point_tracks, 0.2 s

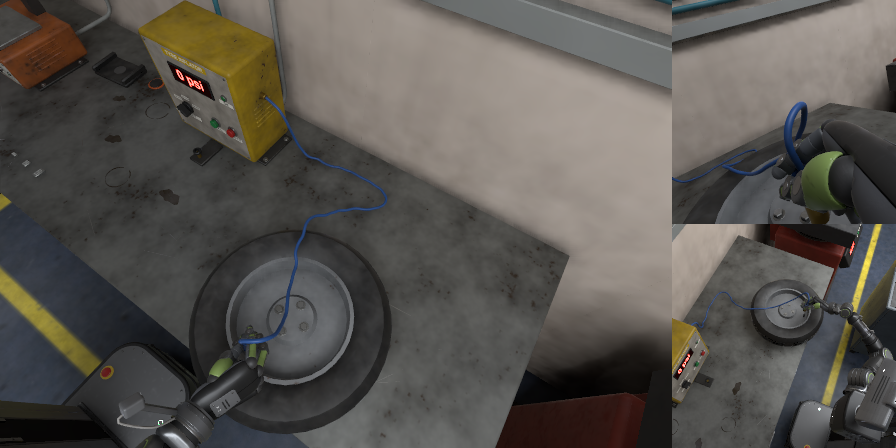R -163 194 619, -11 -55 83, 98 -19 0, 0, tips 9 53 109, 24 64 112, 3 68 114, -12 46 56, -25 45 51. Camera 817, 0 -50 -87
0: (232.4, 401.3, 0.520)
1: (235.6, 335.8, 0.619)
2: (246.9, 333.6, 0.619)
3: (0.009, 0.053, 0.109)
4: (0.024, 0.064, 0.112)
5: (0.003, 0.068, 0.114)
6: (-0.012, 0.046, 0.056)
7: (-0.025, 0.045, 0.051)

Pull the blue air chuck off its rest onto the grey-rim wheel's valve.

0: (232.1, 402.9, 0.524)
1: (235.6, 337.5, 0.623)
2: (246.8, 335.3, 0.623)
3: (0.024, 0.088, 0.084)
4: (0.024, 0.056, 0.111)
5: (0.006, 0.045, 0.104)
